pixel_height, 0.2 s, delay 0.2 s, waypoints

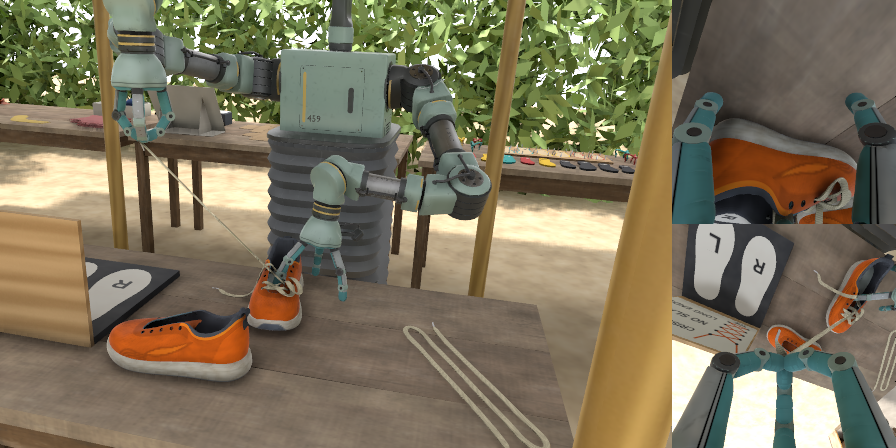R -334 184 972, 1 100 1, 95 0 -30, 0, tips 0 -7 134, 6 4 134, -6 4 135. L -30 506 1101, -15 98 -8, 82 8 -57, 142, tips 0 82 147, 71 -41 147, -71 -41 147. Base. Camera 535, 1 32 95, 100 -5 0

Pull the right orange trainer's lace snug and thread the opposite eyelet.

R125116392499520501500t500507495i492496494m509495493 L312283025501499499492t500500500i500500500m507506503 B500500500
